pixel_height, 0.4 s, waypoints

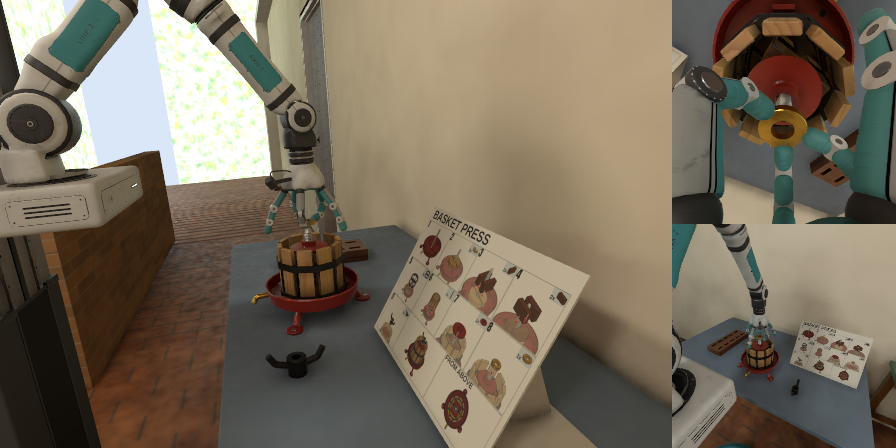R -89 252 969, -1 100 0, 9 1 100, 34, tips 0 -26 132, 89 -29 145, 14 20 131, -15 20 131, -90 -29 145. Base. Camera 470, -2 26 97, 100 7 0

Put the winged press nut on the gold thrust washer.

R307231198500500500485t500508495i500500500m495493496r504494497l500500500 B500500500
